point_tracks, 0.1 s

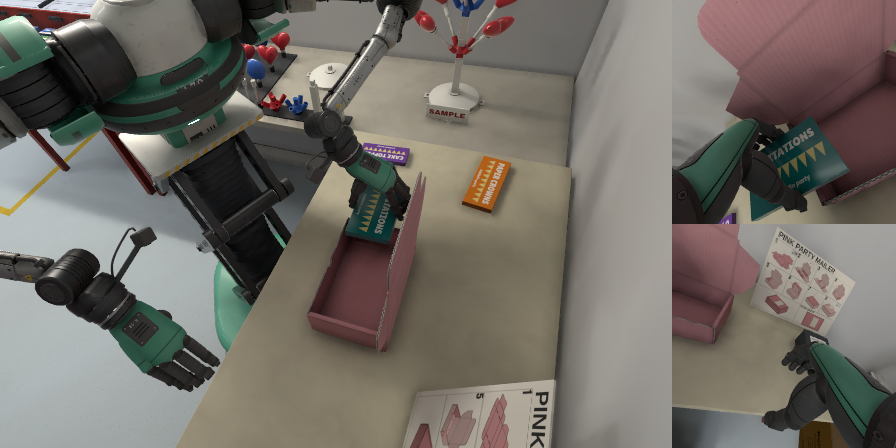R -234 207 661, 21 52 83, 77 43 -47, 73, tips 15 3 124, 21 91 125, 4 91 125, -13 91 122, -28 93 108. L 88 -33 855, 11 60 79, -94 -21 28, 92, tips 15 8 124, 21 -101 126, 4 -98 125, -12 -98 122, -28 -96 107. Base. Camera 773, -11 -60 -79
0: (151.2, 325.5, 0.561)
1: (177.4, 332.1, 0.682)
2: (211.4, 364.7, 0.639)
3: (0.015, 0.003, 0.124)
4: (0.021, 0.091, 0.125)
5: (0.004, 0.091, 0.125)
6: (-0.013, 0.091, 0.122)
7: (-0.028, 0.093, 0.108)
10: (374.6, 167.9, 0.760)
11: (351.3, 202.8, 0.870)
12: (401.8, 213.0, 0.839)
13: (0.015, 0.008, 0.124)
14: (0.021, -0.101, 0.126)
15: (0.004, -0.098, 0.125)
16: (-0.012, -0.098, 0.122)
17: (-0.028, -0.096, 0.107)
base: (0.000, 0.000, 0.000)

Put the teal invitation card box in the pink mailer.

0: (150.9, 325.5, 0.561)
1: (177.2, 332.1, 0.682)
2: (211.1, 364.6, 0.639)
4: (0.021, 0.090, 0.125)
6: (-0.012, 0.091, 0.122)
10: (366.0, 189.1, 0.729)
11: (346.4, 223.3, 0.838)
12: (391.5, 233.2, 0.810)
13: (0.014, -0.005, 0.126)
14: (0.021, -0.098, 0.127)
15: (0.004, -0.094, 0.125)
16: (-0.012, -0.096, 0.122)
17: (-0.028, -0.097, 0.106)
